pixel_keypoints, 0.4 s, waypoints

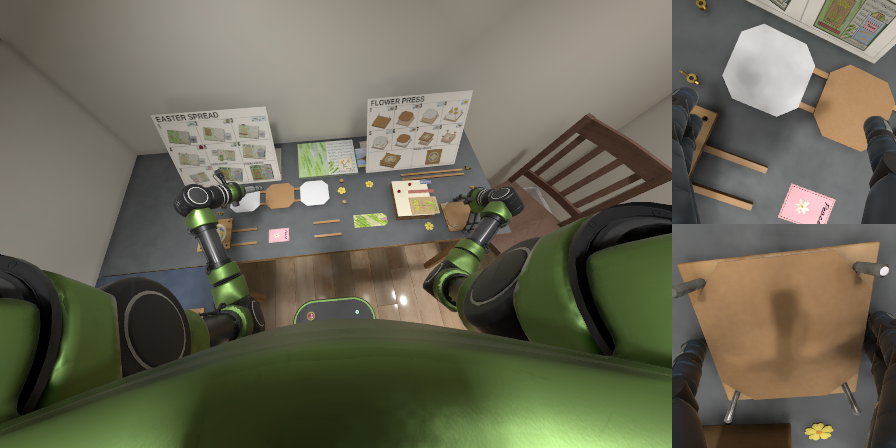R 521 -40 930, 0 41 91, 11 91 -41, 126, tips 0 -74 146, 12 73 147, -12 73 147. L -353 -103 835, -13 -6 99, 91 -41 10, 126, tips 0 75 145, 12 -74 147, -12 -74 147. Base. Camera 851, 0 -41 -91

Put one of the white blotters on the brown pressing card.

R641461493619460494631507494t500499500i500500500m500500501 L394454500423446500387469500
